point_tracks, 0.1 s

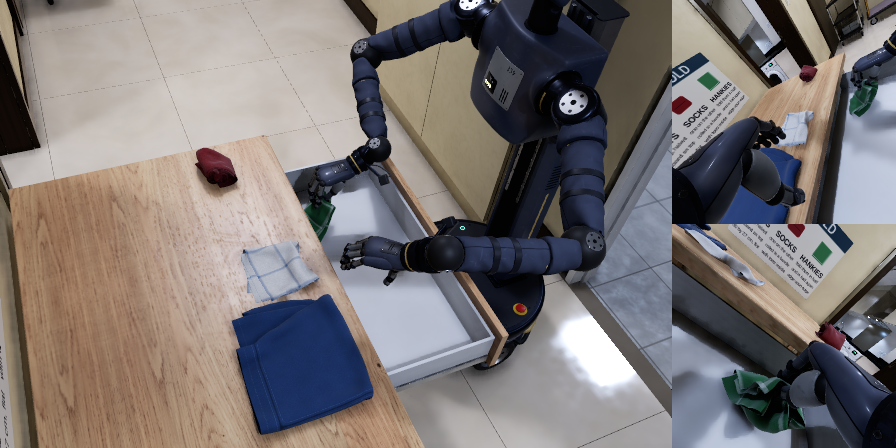R -49 -59 1812, -43 71 55, -82 -4 -58, 0, tips 15 37 126, 22 51 126, 5 51 126, -13 48 122, -27 49 109. L 72 97 1421, -29 55 79, 84 54 -6, 80, tips 15 1 124, 21 -94 125, 4 -94 126, -12 -95 121, -27 -94 107. Base. Camera 2046, 6 -67 -74
0: (336.0, 169.0, 1.746)
1: (320.4, 202.0, 1.818)
2: (314.4, 201.5, 1.807)
3: (0.015, 0.037, 0.126)
4: (0.022, 0.051, 0.126)
5: (0.005, 0.051, 0.126)
6: (-0.013, 0.048, 0.122)
7: (-0.027, 0.049, 0.109)
10: (387.6, 238.6, 1.327)
11: (387.3, 280.2, 1.418)
12: (348.8, 255.2, 1.424)
13: (0.015, 0.001, 0.124)
14: (0.021, -0.094, 0.125)
15: (0.004, -0.094, 0.126)
16: (-0.012, -0.095, 0.121)
17: (-0.027, -0.094, 0.107)
base: (0.000, 0.000, 0.000)

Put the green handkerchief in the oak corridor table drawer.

0: (336.5, 169.2, 1.750)
1: (320.6, 202.1, 1.822)
2: (314.7, 201.7, 1.810)
3: (0.020, 0.075, 0.108)
4: (0.018, 0.030, 0.116)
5: (0.005, 0.041, 0.121)
6: (-0.012, 0.047, 0.122)
7: (-0.028, 0.049, 0.109)
10: (387.6, 238.7, 1.327)
11: (387.3, 280.3, 1.418)
12: (348.8, 255.3, 1.424)
15: (0.004, -0.094, 0.125)
16: (-0.012, -0.094, 0.122)
17: (-0.028, -0.096, 0.107)
